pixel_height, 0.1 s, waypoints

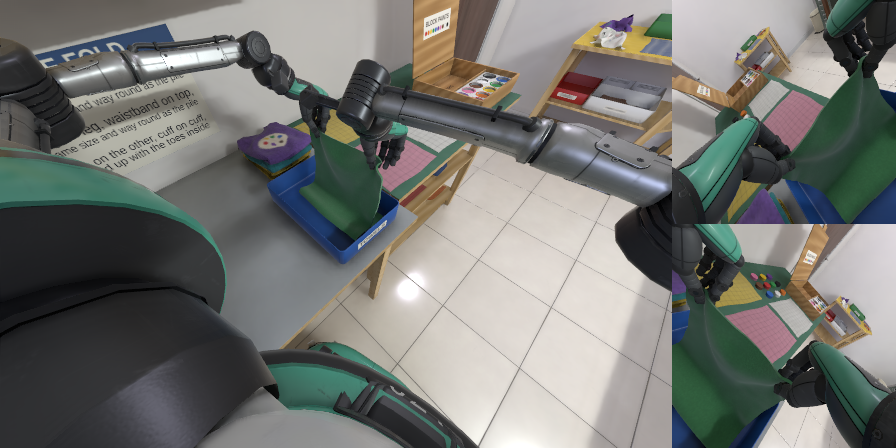R 68 330 413, 2 100 4, 48 -4 88, 0, tips 16 41 125, 23 52 126, 5 49 125, -13 47 122, -27 48 110. L -63 331 549, 3 100 1, -90 3 -44, 0, tips 18 -40 124, 21 -53 126, 5 -48 126, -12 -47 122, -28 -49 109. Base. Head 32 49. Camera 526, -4 81 59, 100 6 0

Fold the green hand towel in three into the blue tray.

R374161191501500499500t503532483i495477489m500491496r500500500l500500500 L320131190500501499500t501468483i498520491m499510494r500500500l500499500 B500500500 E504501
